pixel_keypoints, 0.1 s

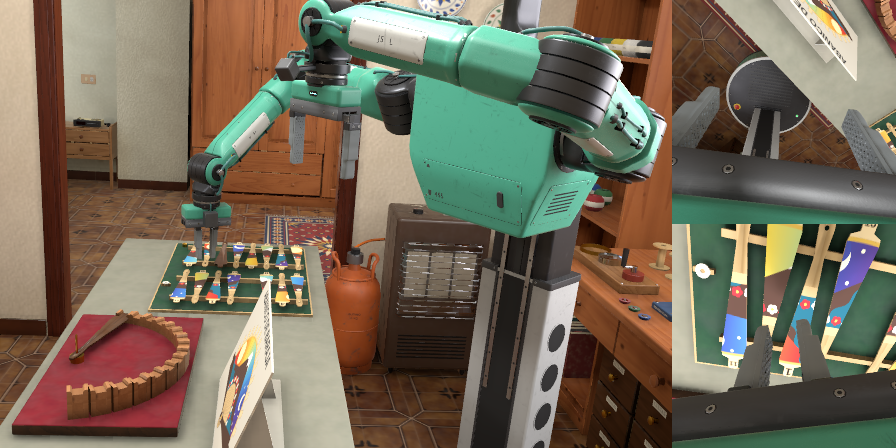R -319 71 1741, -7 96 27, 90 -6 44, 23. L -23 -94 1099, -7 96 27, -66 -25 70, 110. Base. Camera 672, 7 -96 -27

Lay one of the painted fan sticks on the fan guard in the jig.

R379470521369539524386539518 L489290500 B500500500
